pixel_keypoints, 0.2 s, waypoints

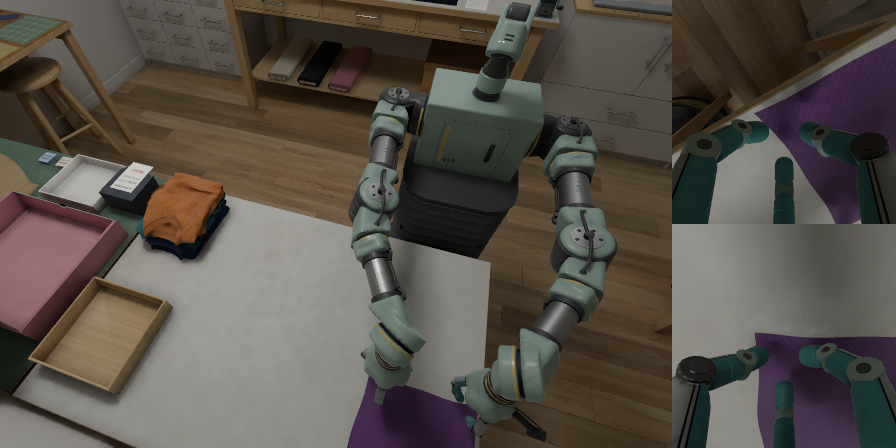R 103 343 766, 0 64 77, 68 57 -47, 32, tips 0 -24 146, 21 12 147, -21 12 147. L 286 387 733, -4 64 77, -30 73 -62, 32, tips 0 24 147, 21 -12 147, -21 -12 147. Base. Camera 863, 0 -59 -81

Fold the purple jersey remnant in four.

R548710529535724523549747528t500500500i499499500m501500500 L650759527628796527630763521t500500500i499501500m500500500 B500500500
